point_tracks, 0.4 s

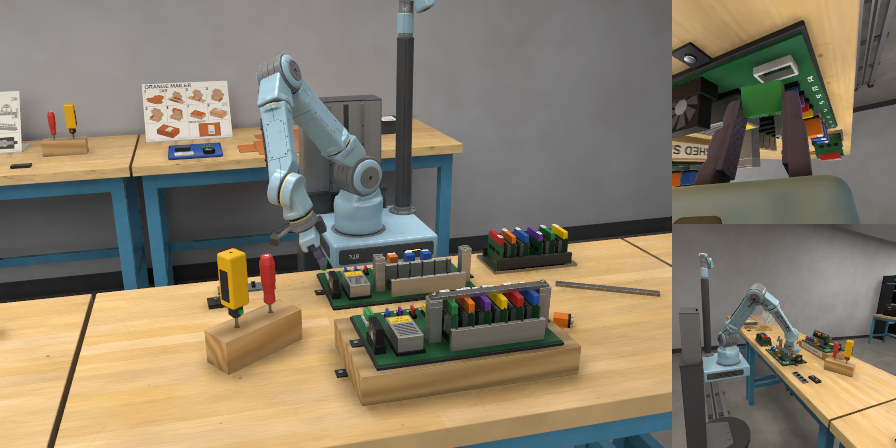R -36 80 1640, 42 85 33, -4 -34 94, 31. Base. Camera 686, -2 -94 -33
0: (299.4, 214.3, 1.601)
1: (320.8, 259.3, 1.616)
2: (320.5, 251.4, 1.664)
base: (0.000, 0.000, 0.000)

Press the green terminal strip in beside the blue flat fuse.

0: (295.3, 222.4, 1.605)
1: (325.2, 258.1, 1.642)
2: (323.6, 255.1, 1.661)
